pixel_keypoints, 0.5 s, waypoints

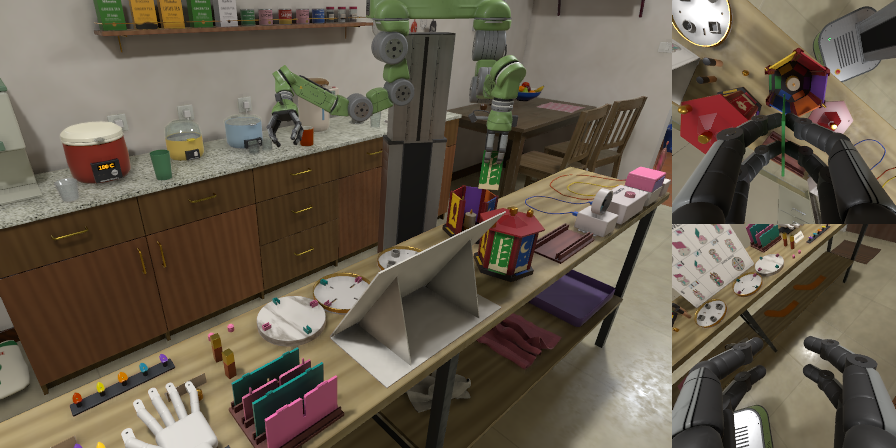R -177 -294 1493, 5 95 -30, -98 9 15, 45, tips 18 -30 147, 18 30 147, -18 30 147, -18 -30 147. L 486 -203 1322, 0 89 46, 28 -44 85, 0, tips 18 6 146, 18 -7 146, -18 -7 146, -18 7 146. Base. Camera 709, 0 -89 -46

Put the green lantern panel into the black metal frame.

R449329500459372499438375500t500499500i500500500m500500500r500500500 L645351490640409489640411489t500486493i500519490m500520490r500483491 B500500500
